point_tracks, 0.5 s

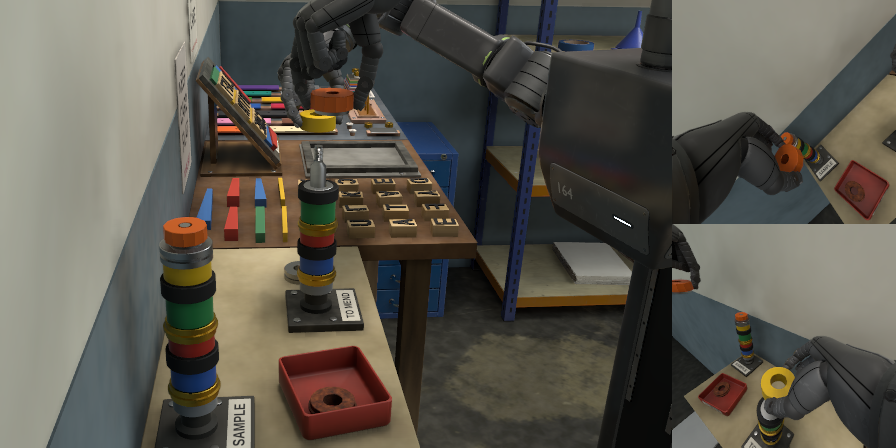R -24 -130 897, 19 96 -18, -93 12 -34, 24, tips 13 14 104, 13 63 105, 6 38 53, -8 35 47, -18 35 43. L -4 -113 656, -3 92 39, 100 3 1, 20, tips 13 -17 104, 12 -61 105, 5 -37 53, -8 -36 47, -18 -35 42. Base. Camera 1346, 3 -92 -39
0: (297.2, 25.5, 0.919)
1: (332.2, 114.6, 0.904)
2: (298.1, 117.3, 0.890)
3: (0.013, 0.014, 0.104)
4: (0.013, 0.063, 0.105)
5: (0.006, 0.038, 0.053)
6: (-0.008, 0.035, 0.047)
7: (-0.018, 0.035, 0.043)
10: (334.4, -48.0, 0.610)
11: (353.3, 96.4, 0.656)
12: (308.3, 95.2, 0.656)
13: (0.013, -0.017, 0.104)
14: (0.012, -0.061, 0.105)
15: (0.005, -0.037, 0.053)
16: (-0.008, -0.036, 0.047)
17: (-0.018, -0.035, 0.042)
base: (0.000, 0.000, 0.000)

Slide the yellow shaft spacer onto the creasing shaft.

0: (300.0, 27.7, 0.911)
1: (329.4, 118.0, 0.894)
2: (307.0, 119.7, 0.884)
3: (0.015, 0.037, 0.099)
4: (0.015, 0.041, 0.099)
6: (-0.009, 0.035, 0.047)
7: (-0.018, 0.034, 0.043)
10: (334.4, -48.1, 0.610)
11: (344.8, 96.0, 0.656)
12: (316.8, 95.2, 0.656)
13: (0.014, -0.038, 0.098)
14: (0.015, -0.040, 0.099)
16: (-0.008, -0.035, 0.048)
